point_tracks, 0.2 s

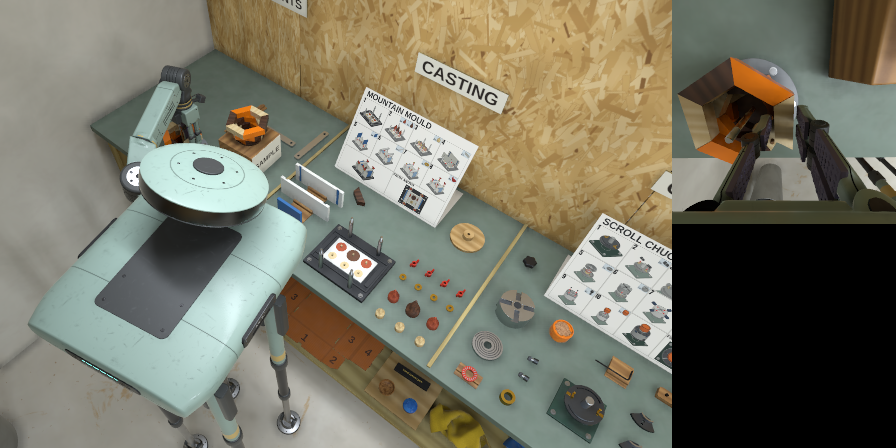R -493 -293 1696, -5 59 81, 78 53 -34, 31. Base. Camera 1318, 5 -59 -81
0: (183.2, 109.7, 1.599)
1: (185.0, 133.4, 1.704)
2: (195.3, 140.5, 1.687)
base: (0.000, 0.000, 0.000)

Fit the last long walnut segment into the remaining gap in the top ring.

0: (182.4, 106.3, 1.587)
1: (184.2, 130.4, 1.693)
2: (194.6, 137.5, 1.676)
